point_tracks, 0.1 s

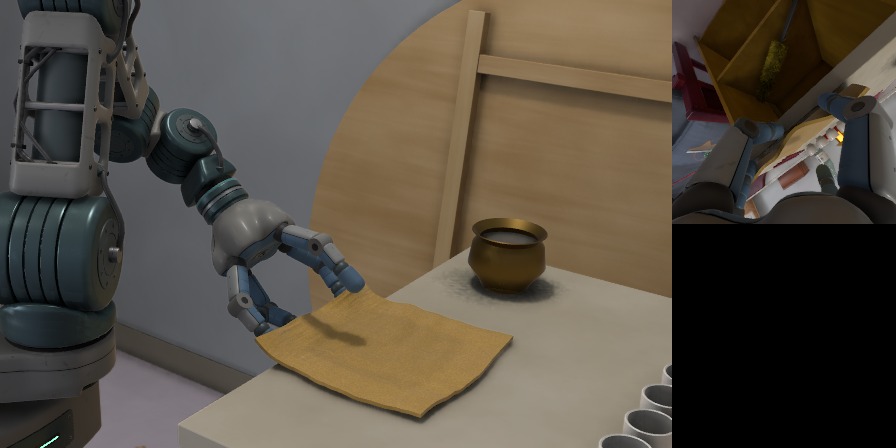R -30 110 1122, 60 78 -18, 56 -57 -60, 78, tips 0 -14 158, 71 0 158, 0 83 157, -71 0 158. Camera 1389, 3 -94 -34
0: (248.5, 236.7, 1.143)
1: (286.9, 338.6, 1.151)
2: (332.7, 295.4, 1.092)
3: (0.000, -0.014, 0.158)
4: (0.071, 0.000, 0.158)
5: (0.000, 0.083, 0.157)
6: (-0.071, 0.000, 0.158)

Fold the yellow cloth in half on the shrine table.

0: (250.0, 233.7, 1.141)
1: (288.7, 335.7, 1.149)
2: (334.5, 292.2, 1.090)
5: (0.000, 0.082, 0.157)
6: (-0.072, 0.000, 0.158)
